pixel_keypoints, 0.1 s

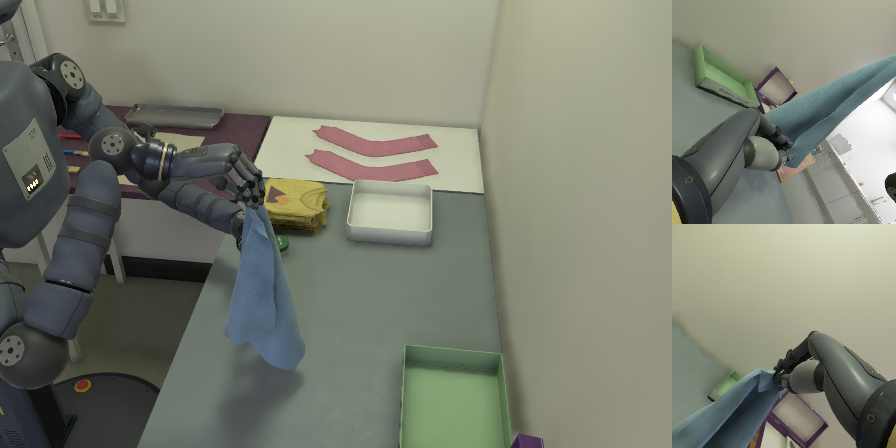R -133 -45 1052, 60 66 45, 80 -55 -24, 0, tips 14 37 126, 22 51 126, 4 52 128, -13 47 122, -28 49 109. L -167 120 1252, -36 53 -77, -93 -22 28, 0, tips 15 -39 125, 22 -50 126, 4 -49 126, -13 -47 122, -28 -49 110. Base. Camera 1042, 1 -80 -60

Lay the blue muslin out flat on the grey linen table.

R373378495418462499428451499t503528489i497487494m501489494r500500500l500500500 L444519504415575509424578510t502478492i498511495m501506496r500500500l500499500 B500500500
